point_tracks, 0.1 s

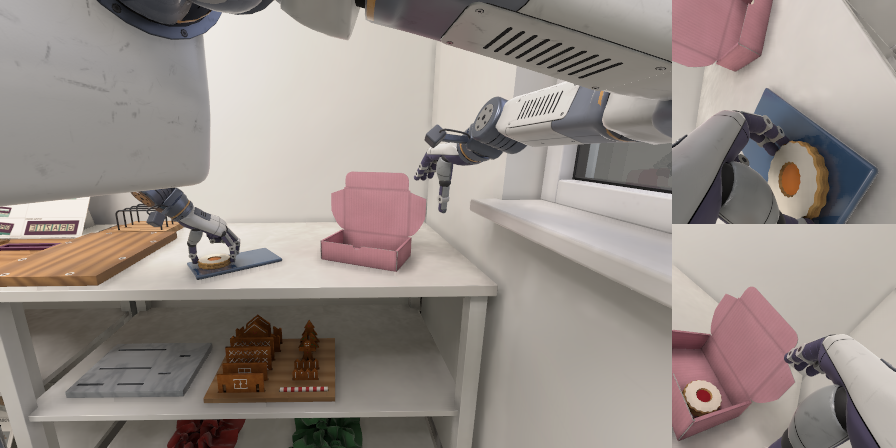R 205 -73 702, -10 75 65, -21 -66 73, 96, tips 15 -12 123, 21 106 124, 4 106 125, -13 107 122, -28 104 102. L -311 85 830, -7 86 51, -97 7 -24, 74, tips 15 -2 124, 24 -91 125, 6 -91 125, -10 -41 66, -22 -39 59. Base. Camera 305, -1 -97 -24
0: (447.7, 138.2, 0.624)
1: (441.7, 205.9, 0.660)
2: (419.1, 174.7, 0.744)
3: (0.015, -0.012, 0.123)
4: (0.021, 0.106, 0.124)
5: (0.004, 0.106, 0.125)
6: (-0.013, 0.107, 0.122)
7: (-0.028, 0.104, 0.102)
10: (206.9, 215.6, 0.768)
11: (193.6, 258.2, 0.818)
12: (232.5, 254.6, 0.841)
13: (0.015, -0.002, 0.124)
14: (0.024, -0.091, 0.125)
15: (0.006, -0.091, 0.125)
16: (-0.010, -0.041, 0.066)
17: (-0.022, -0.039, 0.059)
base: (0.000, 0.000, 0.000)

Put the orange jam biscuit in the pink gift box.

0: (447.7, 138.2, 0.624)
1: (441.6, 205.9, 0.660)
2: (419.1, 174.7, 0.744)
10: (206.9, 215.5, 0.768)
11: (196.8, 257.8, 0.820)
12: (229.5, 254.8, 0.840)
13: (0.015, -0.009, 0.125)
14: (0.023, -0.089, 0.126)
15: (0.006, -0.089, 0.125)
16: (-0.010, -0.041, 0.063)
17: (-0.021, -0.039, 0.056)
